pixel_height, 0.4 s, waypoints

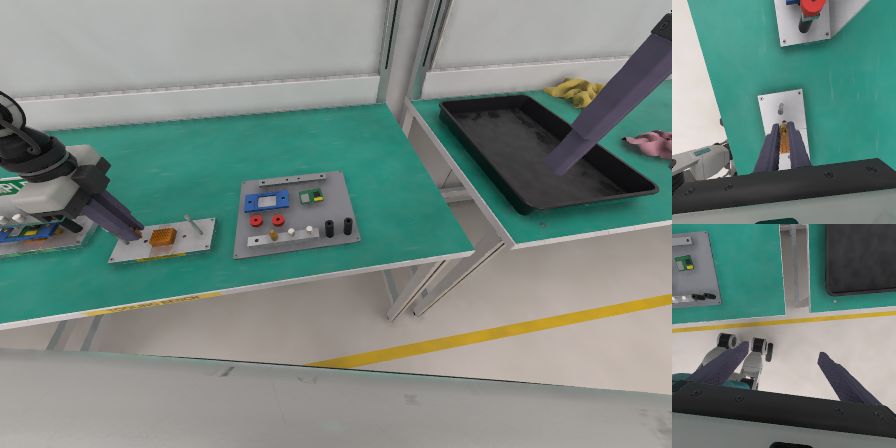R 317 158 198, 0 100 0, 100 0 -6, 128. L -432 393 269, 0 100 0, -16 0 99, 14. Base. Camera 443, 0 81 59, 100 0 0

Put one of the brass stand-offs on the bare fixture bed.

R626162285 L135233039500500500486 B500500500
